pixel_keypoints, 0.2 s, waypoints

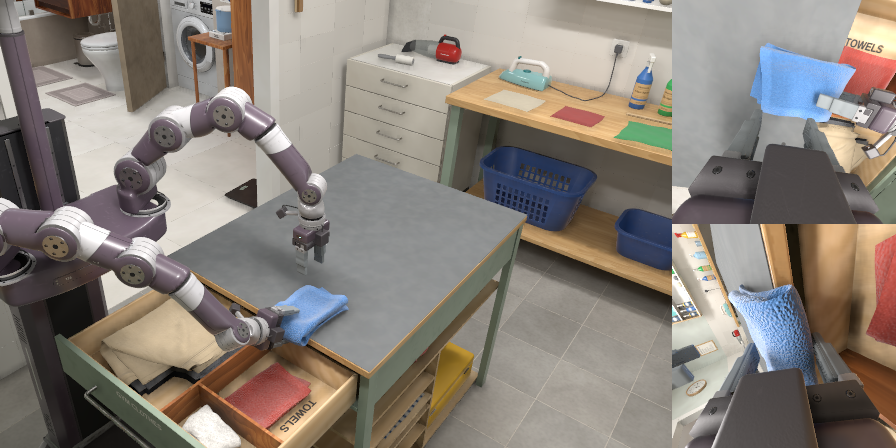R -127 268 1591, 51 4 86, -32 93 15, 76. L -67 105 1593, -4 85 53, -61 40 -69, 60. Base. Camera 1911, 4 -85 -52

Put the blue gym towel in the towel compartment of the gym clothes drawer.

R424655499456625500446669499 L475500500464567500483547500 B500500500
